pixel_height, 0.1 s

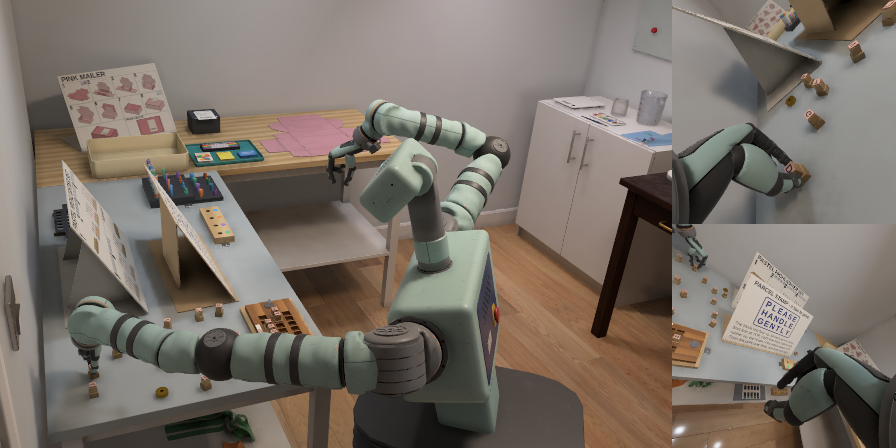R 45 666 1603, 0 100 0, -96 0 29, 10, tips 13 23 104, 13 55 105, 5 36 62. L -470 940 1172, 0 100 -1, 59 -1 -81, 4, tips 13 -27 105, 13 -50 107, 5 -37 62. Base. Camera 970, 2 44 90, 100 -5 0

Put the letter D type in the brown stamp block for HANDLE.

R339180303500500500501t500500500i500500500m500500500 L091365030500500500496t500495498i501506498m500500499 B500500500
